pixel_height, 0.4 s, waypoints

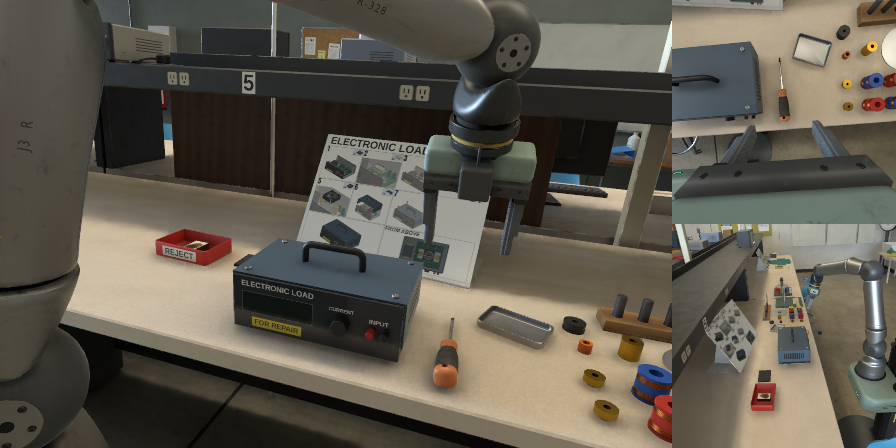R 170 169 509, 10 95 28, 95 -1 -31, 80. Base. Camera 388, 2 30 95, 100 -6 0

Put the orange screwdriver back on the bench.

R469224234494500502500 B500500500
